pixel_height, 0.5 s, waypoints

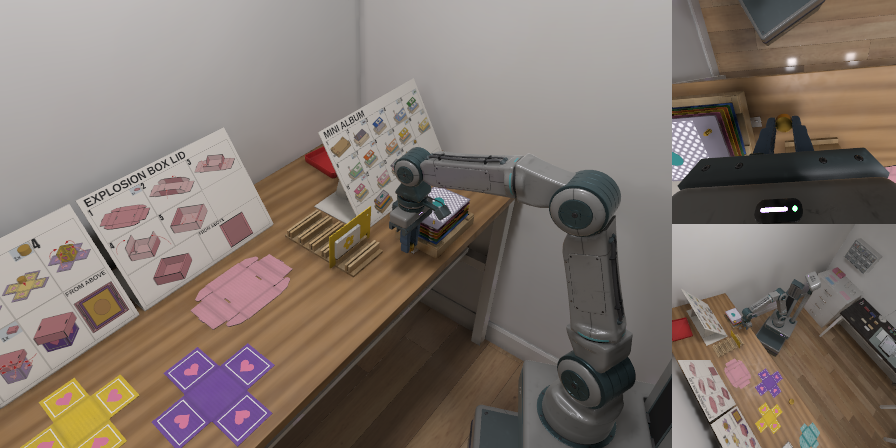R 140 842 938, -1 100 -1, -66 -1 -75, 23. Base. Camera 924, -3 63 77, 100 5 0

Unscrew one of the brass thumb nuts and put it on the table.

R407262018501501500495 B500500500
